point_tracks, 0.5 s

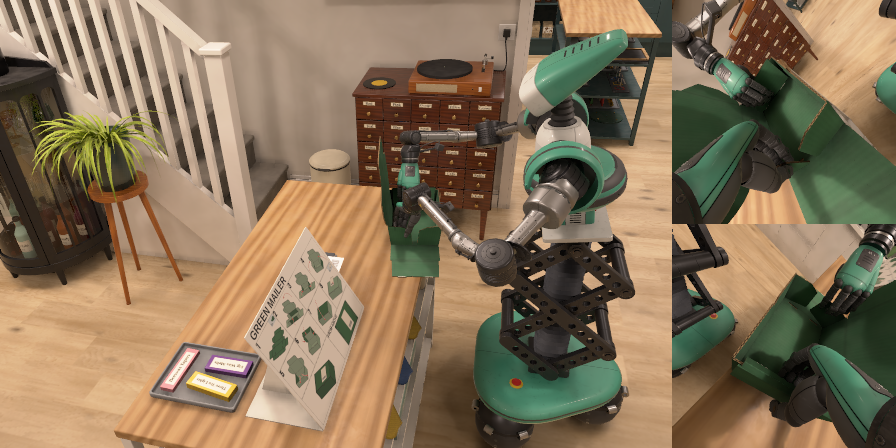R 279 -87 2006, 10 72 69, -13 70 -71, 35, tips 15 22 125, 21 72 126, 3 72 125, -13 71 121, -27 74 109. L 229 27 1803, -18 83 53, -16 50 -85, 0, tips 14 -39 124, 22 -50 124, 2 -53 125, -13 -55 121, -28 -55 109. Base. Camera 1884, -6 -83 -55
0: (412.8, 172.5, 1.923)
1: (413.1, 193.6, 2.026)
2: (412.6, 203.8, 1.987)
3: (0.015, 0.022, 0.125)
4: (0.021, 0.072, 0.126)
5: (0.003, 0.072, 0.125)
6: (-0.013, 0.071, 0.121)
7: (-0.027, 0.074, 0.109)
10: (415.9, 199.7, 1.740)
11: (406.0, 233.0, 1.795)
12: (406.3, 229.8, 1.812)
13: (0.014, -0.039, 0.124)
14: (0.022, -0.050, 0.124)
15: (0.002, -0.053, 0.125)
16: (-0.013, -0.055, 0.121)
17: (-0.028, -0.055, 0.109)
base: (0.000, 0.000, 0.000)

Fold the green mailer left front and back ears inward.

0: (413.0, 172.5, 1.924)
1: (413.2, 193.7, 2.025)
2: (412.7, 203.4, 1.989)
3: (0.015, 0.021, 0.125)
4: (0.020, 0.071, 0.125)
5: (0.004, 0.067, 0.124)
6: (-0.013, 0.072, 0.121)
10: (423.2, 204.8, 1.746)
11: (408.0, 236.5, 1.799)
12: (408.2, 233.3, 1.816)
13: (0.020, -0.070, 0.108)
14: (0.020, -0.035, 0.116)
15: (0.005, -0.040, 0.119)
16: (-0.012, -0.049, 0.119)
17: (-0.028, -0.053, 0.108)
